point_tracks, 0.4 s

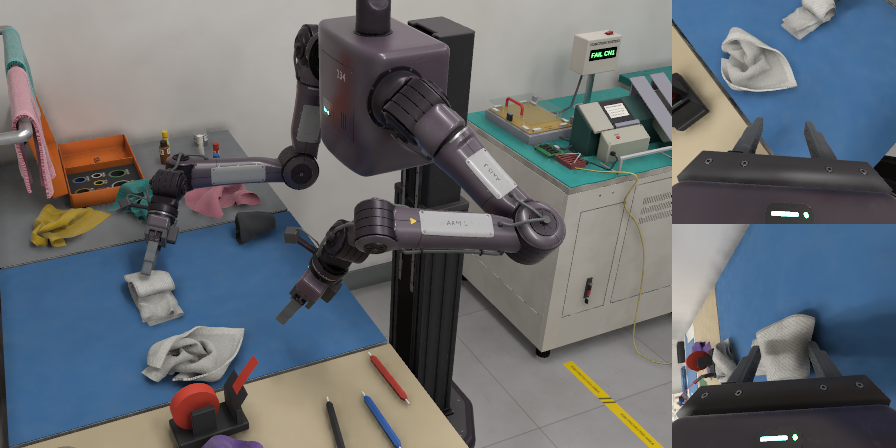R -420 108 1658, -18 95 -26, -21 22 95, 68. L -87 158 1423, -53 61 58, 35 -47 81, 59. Base. Camera 1744, -1 -86 -50
0: (159.2, 220.3, 1.689)
1: (145.6, 268.1, 1.616)
2: (146.7, 274.4, 1.699)
10: (322.4, 269.6, 1.353)
11: (297.8, 294.6, 1.455)
12: (281.3, 317.7, 1.391)
base: (0.000, 0.000, 0.000)

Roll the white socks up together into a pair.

0: (159.9, 227.3, 1.696)
1: (146.9, 274.4, 1.622)
2: (147.9, 281.4, 1.700)
10: (322.1, 270.3, 1.352)
11: (297.6, 295.1, 1.454)
12: (281.1, 318.4, 1.391)
